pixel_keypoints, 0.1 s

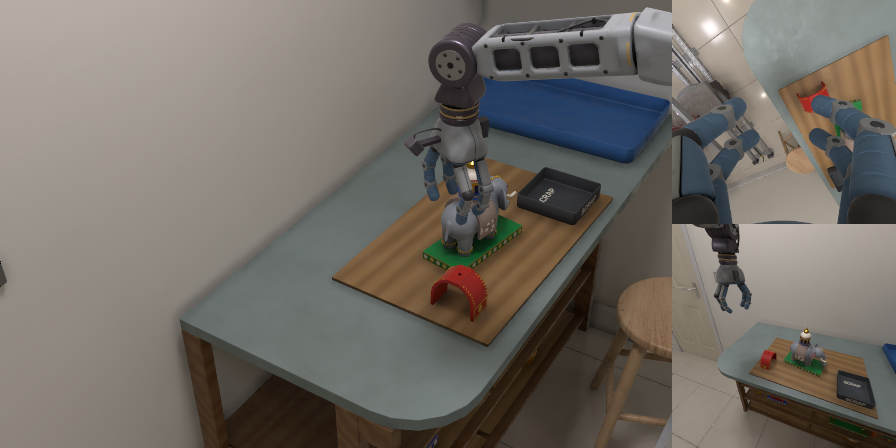R 193 -39 1420, 5 82 57, -46 -49 74, 61, tips 18 -43 147, 18 34 147, -18 34 147, -18 -34 147. Base. Camera 1131, -5 -82 -58

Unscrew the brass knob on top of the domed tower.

R623348526623459528618428522t500509500i500491500m500491500r500509500 B500500500
